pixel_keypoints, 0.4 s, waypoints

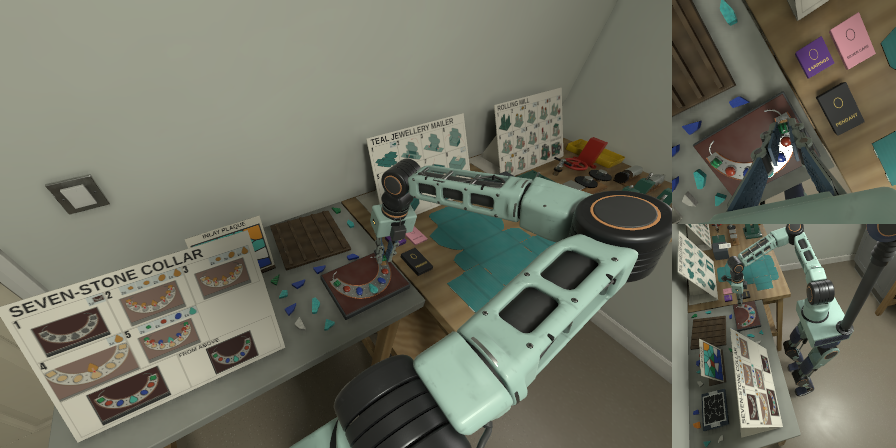R 138 90 834, -1 67 74, 97 -16 16, 16. Base. Head -29 43. Camera 1557, 0 -73 -68

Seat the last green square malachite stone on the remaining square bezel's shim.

R554506502543549502552547501 B499500500
